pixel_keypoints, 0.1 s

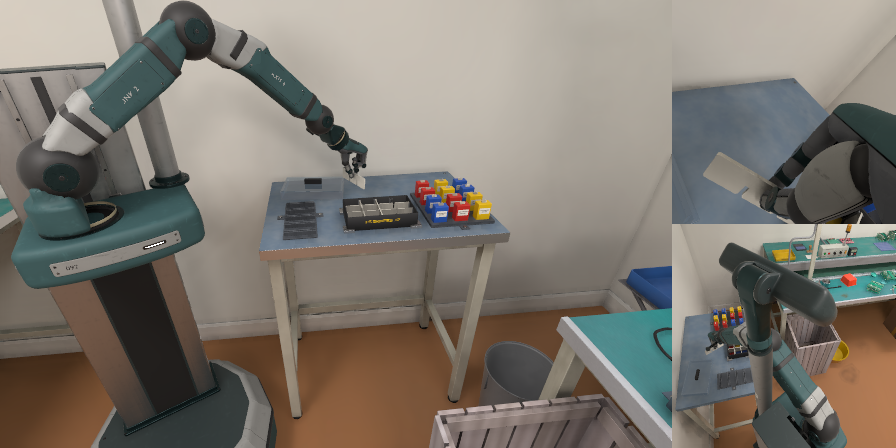R 57 -159 1087, 3 77 64, 88 -32 34, 0, tips 15 39 124, 16 52 126, 6 45 64. Base. Camera 497, -3 -87 -49

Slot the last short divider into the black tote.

R517370500t501507498i501493498m500500500 B449503432
